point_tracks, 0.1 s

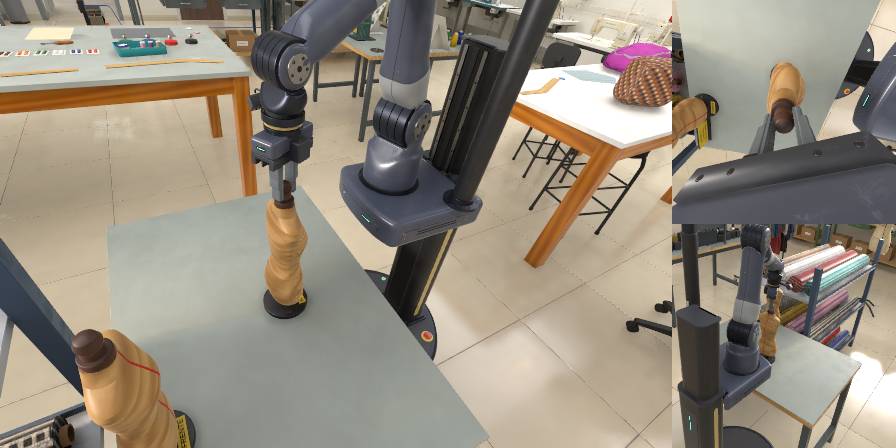R -97 -65 629, -9 76 65, 52 -52 68, 27. Base. Camera 1448, 9 -76 -65
0: (282.4, 128.0, 0.551)
1: (275.1, 194.1, 0.613)
2: (290.9, 182.7, 0.645)
base: (0.000, 0.000, 0.000)

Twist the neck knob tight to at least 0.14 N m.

0: (282.4, 128.2, 0.551)
1: (278.3, 189.7, 0.625)
2: (288.2, 187.0, 0.634)
